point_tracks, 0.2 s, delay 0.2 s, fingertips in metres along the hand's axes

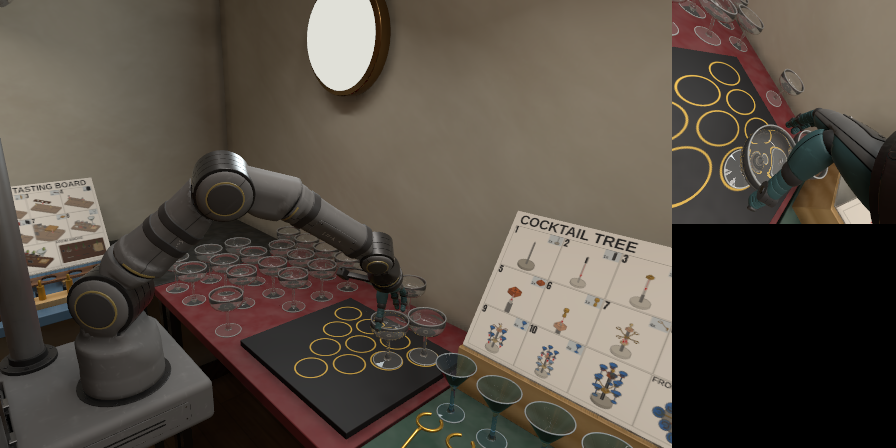R 117 203 998, -1 95 31, 52 -26 82, 81, tips 13 -16 101, 18 93 102, 3 93 104. Base. Camera 1447, 2 -95 -31
0: (391.0, 265.1, 0.961)
1: (378.2, 325.8, 0.957)
2: (397.5, 306.4, 1.039)
3 thumb: (0.013, -0.016, 0.101)
4 index: (0.018, 0.093, 0.102)
5 middle: (0.003, 0.093, 0.104)
base: (0.000, 0.000, 0.000)

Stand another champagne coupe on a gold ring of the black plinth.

0: (362.8, 245.1, 0.993)
1: (351.0, 303.9, 0.989)
2: (370.2, 286.2, 1.073)
3 thumb: (0.013, -0.016, 0.100)
4 index: (0.018, 0.095, 0.101)
5 middle: (0.004, 0.095, 0.101)
